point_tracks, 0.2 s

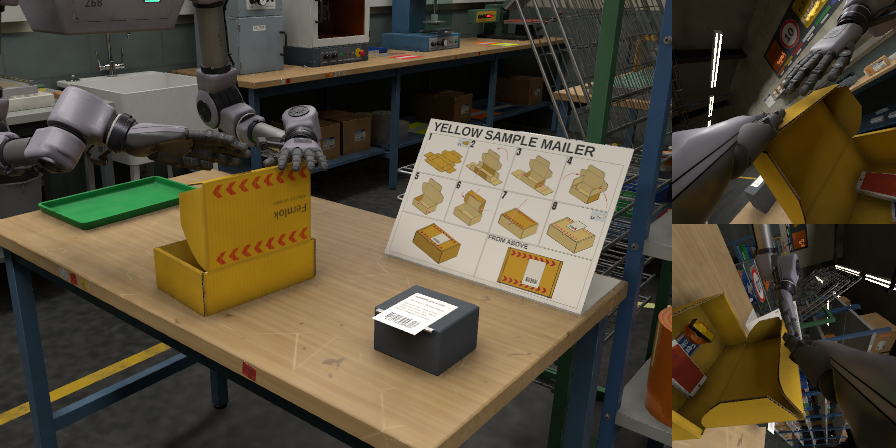R -228 -55 1140, 55 82 -15, 77 -44 46, 29, tips 56 104 74, 30 141 100, 5 154 102, -20 144 98, -44 122 85. L -84 -49 1277, -2 96 -29, -6 29 95, 30, tips 56 -104 75, 30 -144 96, 5 -153 102, -20 -145 97, -44 -122 86. Base. Camera 1342, 0 -94 -33
0: (158.8, 131.3, 1.157)
1: (183.6, 195.9, 1.128)
2: (209.1, 183.6, 1.151)
3: (0.056, 0.104, 0.074)
4: (0.030, 0.141, 0.100)
5: (0.005, 0.154, 0.102)
6: (-0.020, 0.144, 0.098)
7: (-0.044, 0.122, 0.085)
10: (292.0, 136.9, 1.313)
11: (289.6, 201.0, 1.301)
12: (289.4, 192.1, 1.254)
13: (0.056, -0.104, 0.075)
14: (0.030, -0.144, 0.096)
15: (0.005, -0.153, 0.102)
16: (-0.020, -0.145, 0.097)
17: (-0.044, -0.122, 0.086)
base: (0.000, 0.000, 0.000)

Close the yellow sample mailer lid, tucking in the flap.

0: (158.4, 131.8, 1.158)
1: (183.1, 196.3, 1.130)
2: (208.7, 184.0, 1.152)
4: (0.030, 0.143, 0.097)
5: (0.005, 0.153, 0.102)
6: (-0.020, 0.145, 0.098)
7: (-0.044, 0.121, 0.086)
10: (291.4, 143.3, 1.316)
11: (288.6, 206.4, 1.302)
12: (288.5, 201.3, 1.269)
13: (0.055, -0.104, 0.074)
14: (0.028, -0.127, 0.112)
16: (-0.020, -0.141, 0.101)
17: (-0.044, -0.122, 0.085)
